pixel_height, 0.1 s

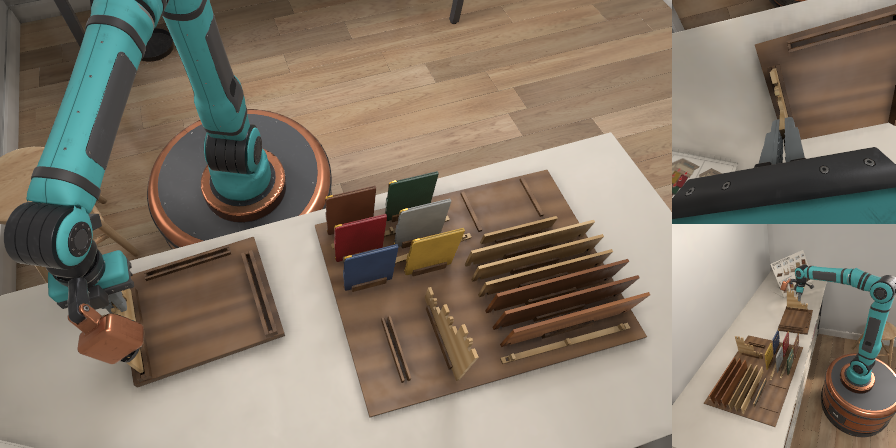R -387 808 314, 2 100 -6, 94 0 33, 5. Base. Camera 930, -1 86 50, 100 1 0

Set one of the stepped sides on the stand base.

R117306114500500500495 B500500500
